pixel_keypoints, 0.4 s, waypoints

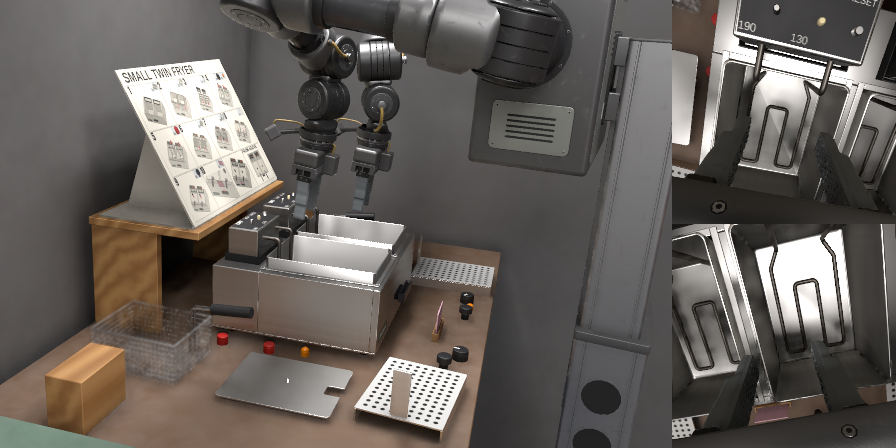R 51 -44 1439, -17 94 31, 25 -27 93, 46. L -58 -30 1334, -18 93 31, 27 -26 93, 56. Base. Camera 1378, 6 -96 -29

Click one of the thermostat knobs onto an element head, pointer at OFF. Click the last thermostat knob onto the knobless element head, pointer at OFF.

R584451494572543493578528493 L544431484545518478537533484 B500500500
